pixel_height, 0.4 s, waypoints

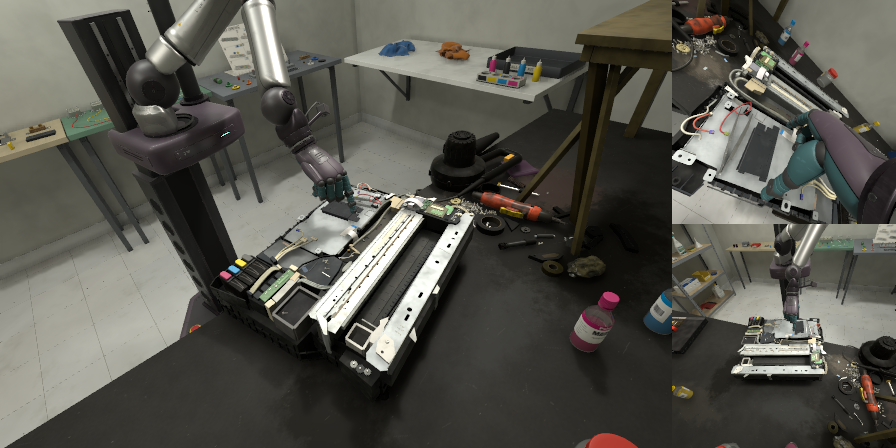R -54 451 644, -1 100 0, 74 1 -67, 72, tips 15 -12 123, 15 106 124, 6 44 74, -10 40 66, -21 39 60. Base. Camera 583, -7 63 78, 99 11 0

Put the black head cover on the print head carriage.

R343196122500500501499t500500500i500500500m500500500r500500500l500500500 B500500500
